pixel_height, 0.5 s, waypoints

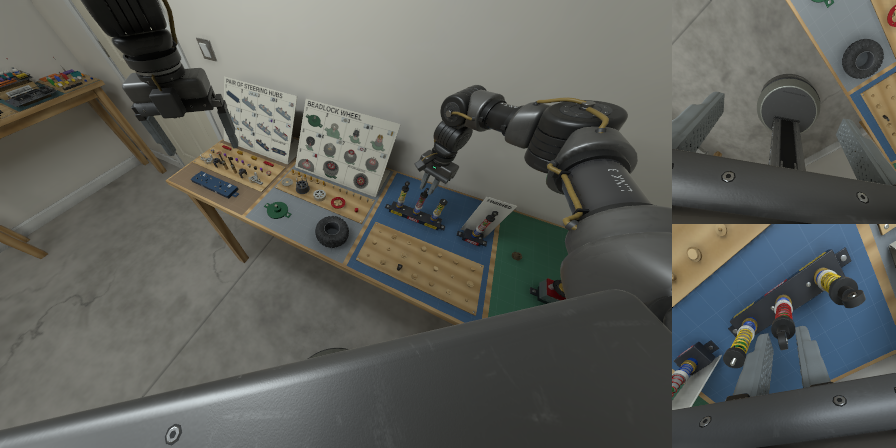R 320 567 558, 0 100 0, -66 0 75, 24. L -264 268 384, 0 100 0, 98 0 20, 110. Base. Camera 728, 0 81 58, 100 0 0

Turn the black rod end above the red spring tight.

R426187160500391500500 L201143460 B500500500
